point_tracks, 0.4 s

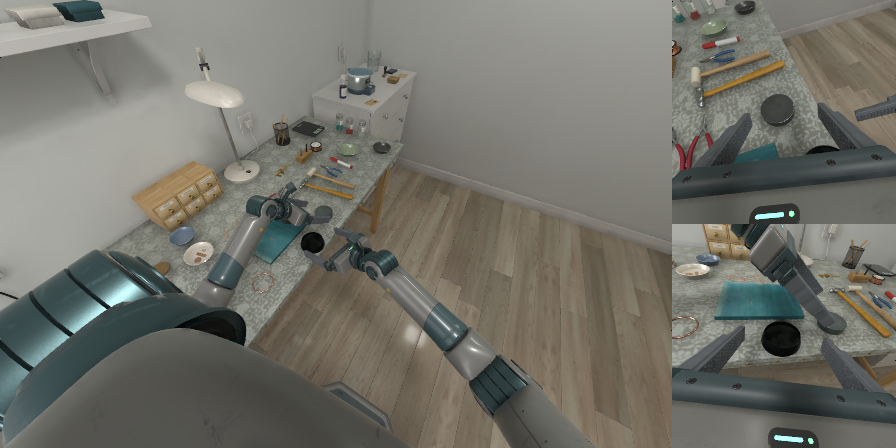R -44 63 823, -63 -19 75, 71 -54 46, 128. L -78 -47 909, 52 -1 85, 74 51 -44, 110. Camera 732, 0 -65 -76
0: (345.5, 250.9, 0.733)
1: (305.9, 254.1, 0.789)
2: (337.4, 229.5, 0.857)
10: (293.4, 209.4, 0.807)
11: (326.9, 219.2, 0.880)
12: (303.0, 202.4, 0.938)

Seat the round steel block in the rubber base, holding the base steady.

0: (344.4, 250.2, 0.735)
1: (304.8, 253.1, 0.791)
2: (336.4, 228.6, 0.859)
10: (294.9, 201.4, 0.827)
11: (327.5, 213.2, 0.898)
12: (305.0, 196.4, 0.959)
